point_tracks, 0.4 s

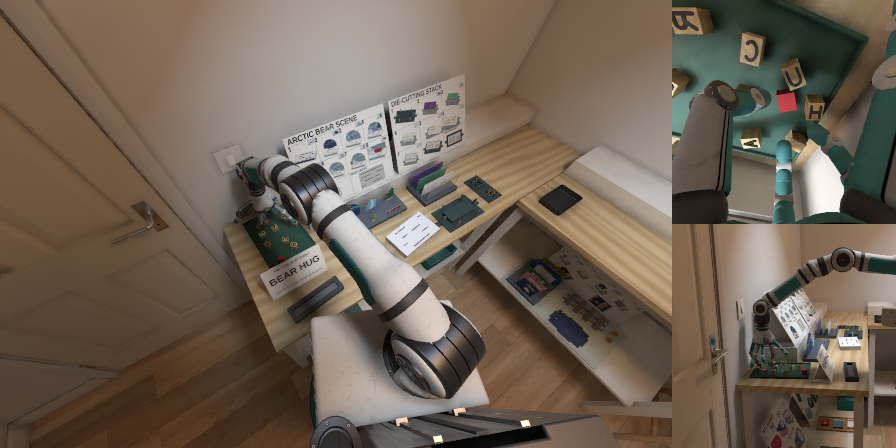R -281 -34 1031, 0 57 82, -1 -82 57, 52, tips 0 -34 147, 113 -37 129, 20 28 147, -20 28 147, -112 -37 129. Base. Camera 1702, 0 -56 -83
0: (258.8, 195.3, 0.932)
1: (264.8, 221.9, 1.011)
2: (267.3, 207.6, 1.051)
3: (0.000, -0.034, 0.147)
4: (0.113, -0.037, 0.129)
5: (0.020, 0.028, 0.147)
6: (-0.020, 0.028, 0.147)
7: (-0.112, -0.037, 0.129)
base: (0.000, 0.000, 0.000)

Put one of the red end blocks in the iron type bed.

0: (259.6, 195.6, 0.932)
1: (263.0, 221.7, 1.012)
2: (270.6, 208.0, 1.051)
4: (0.112, -0.036, 0.130)
5: (0.020, 0.028, 0.146)
